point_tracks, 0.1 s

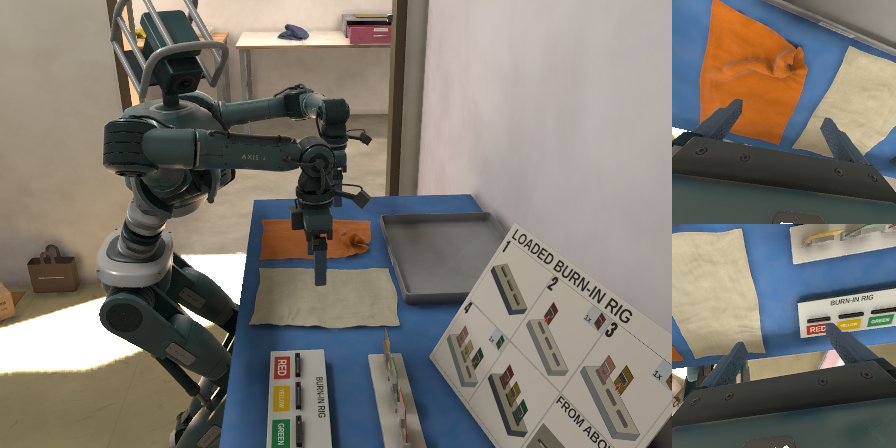R -37 73 1139, 0 91 42, 15 42 -90, 110. L -5 -79 1542, 0 91 42, 15 42 -90, 110. Base. Camera 742, 0 -91 -42
0: (314.5, 202.9, 1.089)
1: (311.5, 246.3, 1.198)
2: (319.8, 279.3, 1.081)
10: (332.9, 146.4, 1.492)
11: (336.8, 201.8, 1.484)
12: (329.3, 182.8, 1.601)
base: (0.000, 0.000, 0.000)

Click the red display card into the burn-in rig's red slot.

0: (314.6, 203.1, 1.089)
1: (311.5, 246.5, 1.197)
2: (319.8, 279.5, 1.081)
10: (332.9, 146.5, 1.492)
11: (336.8, 201.9, 1.484)
12: (329.3, 182.9, 1.600)
base: (0.014, -0.025, -0.020)
